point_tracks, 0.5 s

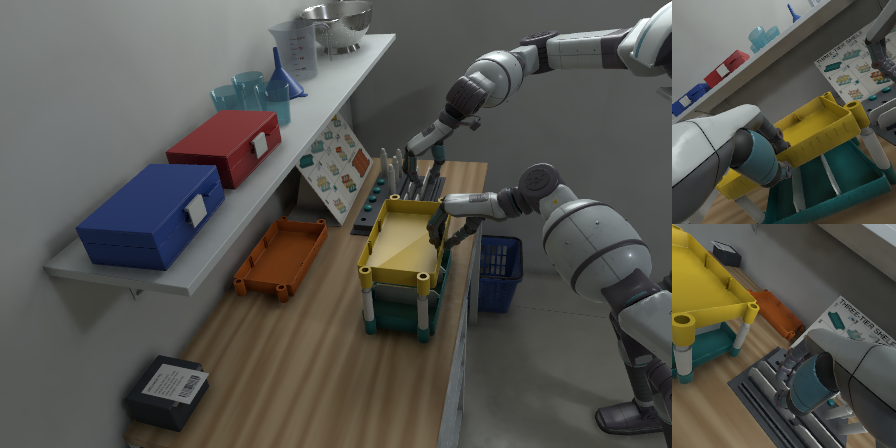R 253 -127 1456, 11 83 55, -99 11 3, 14, tips 21 41 153, 34 75 154, 9 75 155. L 249 39 1177, -29 74 61, 92 38 -1, 0, tips 22 -47 153, 34 -65 155, 9 -66 155. Base. Camera 883, -12 -82 -55
0: (423.5, 139.5, 1.389)
1: (429.9, 177.6, 1.455)
2: (418.1, 178.9, 1.456)
3: (0.021, 0.041, 0.153)
4: (0.034, 0.075, 0.154)
5: (0.009, 0.075, 0.155)
10: (467.0, 199.9, 1.104)
11: (447.5, 241.4, 1.177)
12: (439.4, 238.1, 1.177)
13: (0.022, -0.047, 0.153)
14: (0.034, -0.065, 0.155)
15: (0.009, -0.066, 0.155)
base: (0.000, 0.000, 0.000)

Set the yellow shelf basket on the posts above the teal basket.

0: (423.6, 139.4, 1.389)
1: (429.9, 177.5, 1.455)
2: (418.3, 178.8, 1.456)
3: (0.021, 0.041, 0.154)
10: (467.1, 206.3, 1.112)
11: (447.5, 247.0, 1.186)
12: (439.5, 243.6, 1.186)
13: (0.025, -0.065, 0.147)
14: (0.031, -0.057, 0.152)
15: (0.008, -0.056, 0.149)
